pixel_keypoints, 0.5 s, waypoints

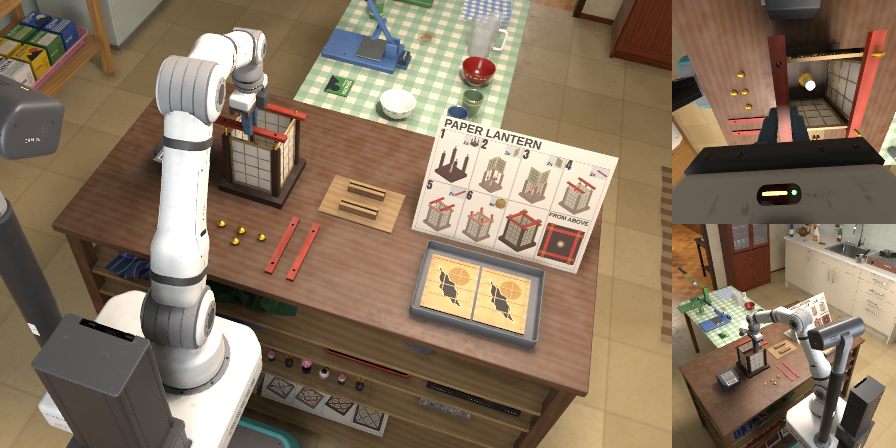R -202 -231 1547, -7 64 76, 33 -71 62, 17. Base. Camera 1282, 6 -64 -76

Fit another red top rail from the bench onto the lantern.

R412295502412359506416352499 B500500500
